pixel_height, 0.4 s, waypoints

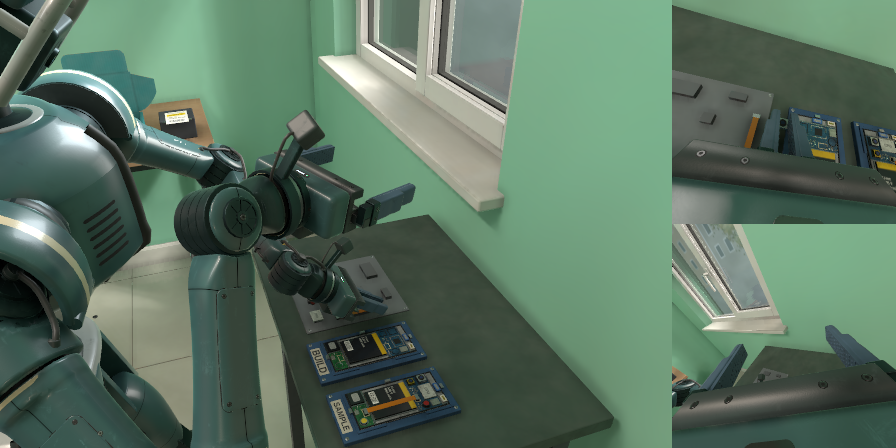R 23 287 575, 65 16 75, 74 12 -66, 110. L 63 706 838, 78 58 25, 31 0 -95, 13. Base. Camera 757, -1 53 85, 100 3 0

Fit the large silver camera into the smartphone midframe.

R362173470 L391320037500500500488
